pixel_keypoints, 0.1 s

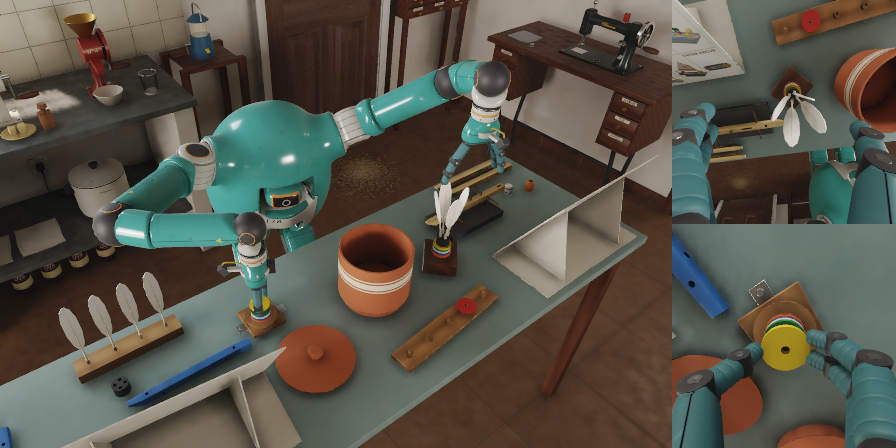R -184 188 1243, 0 76 65, -12 -64 75, 40, tips 0 -28 145, 12 28 146, -12 28 146. L 324 -124 1225, 0 76 65, -92 26 -31, 126, tips 0 75 145, 12 -74 147, -12 -74 147. Base. Camera 1007, 0 -77 -64

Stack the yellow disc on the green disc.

R418563502423627506423606497t500510498i500492498m500492498 L644354500 B500500500
